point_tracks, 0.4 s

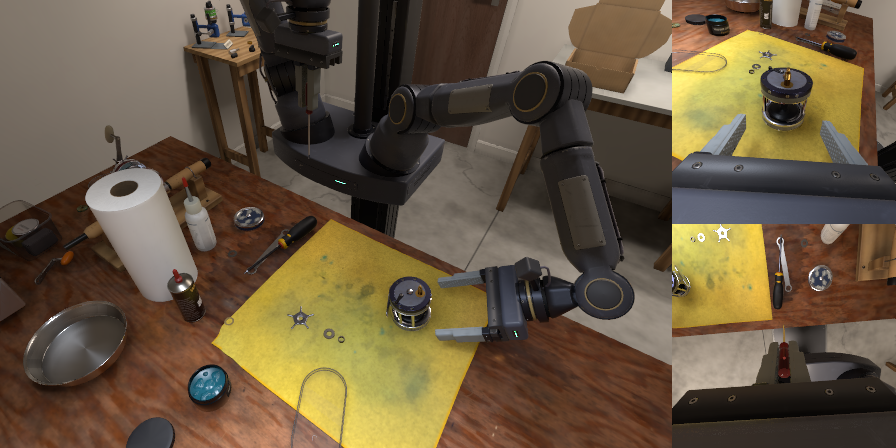R -52 -226 686, -5 77 63, -82 -39 42, 11. L 187 142 637, -85 20 49, 22 -71 67, 93. Base. Camera 594, 0 -73 -69
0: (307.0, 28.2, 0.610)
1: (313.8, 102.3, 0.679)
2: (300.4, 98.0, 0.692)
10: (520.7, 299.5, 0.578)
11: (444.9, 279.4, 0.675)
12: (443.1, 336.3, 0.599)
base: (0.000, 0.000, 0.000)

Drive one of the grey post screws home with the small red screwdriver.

0: (307.1, 28.2, 0.610)
1: (311.4, 101.5, 0.682)
2: (302.8, 98.7, 0.690)
10: (497.1, 302.3, 0.597)
11: (426.6, 282.4, 0.693)
12: (422.6, 337.9, 0.618)
